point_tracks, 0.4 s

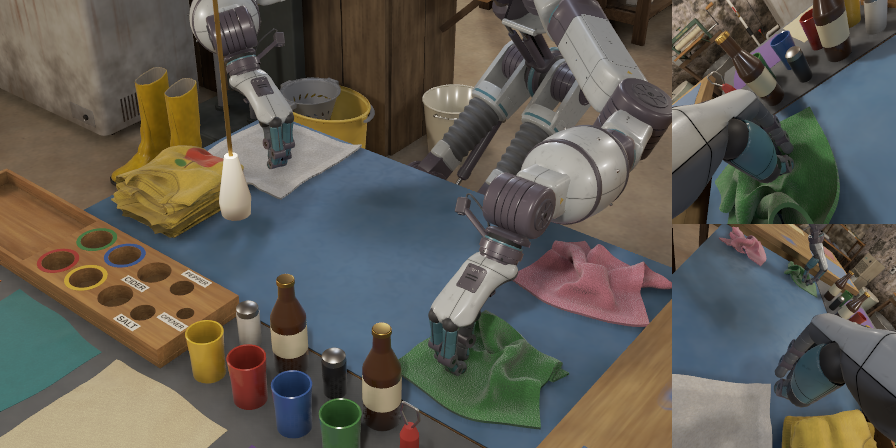R -118 -134 1874, 3 83 55, 49 47 -74, 4, tips 22 46 153, 30 70 155, 6 70 154. L 186 201 1473, 4 83 55, 66 -44 61, 4, tips 21 -46 153, 30 -70 154, 6 -69 155. Base. Camera 1805, -3 -83 -55
0: (270.8, 98.6, 1.807)
1: (272.1, 151.7, 1.882)
2: (277.4, 156.7, 1.865)
3: (0.022, 0.046, 0.153)
4: (0.030, 0.070, 0.155)
5: (0.006, 0.070, 0.154)
10: (458.2, 291.7, 1.407)
11: (460.4, 349.7, 1.480)
12: (451.4, 357.8, 1.466)
13: (0.021, -0.046, 0.153)
14: (0.030, -0.070, 0.154)
15: (0.006, -0.069, 0.155)
base: (0.000, 0.000, 0.000)

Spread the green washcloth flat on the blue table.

0: (270.7, 98.8, 1.807)
1: (272.0, 151.8, 1.882)
2: (277.4, 156.9, 1.865)
3: (0.021, 0.046, 0.153)
10: (437.3, 274.2, 1.449)
11: (440.6, 331.3, 1.523)
12: (431.2, 338.9, 1.509)
13: (0.021, -0.046, 0.154)
14: (0.029, -0.070, 0.154)
15: (0.006, -0.070, 0.155)
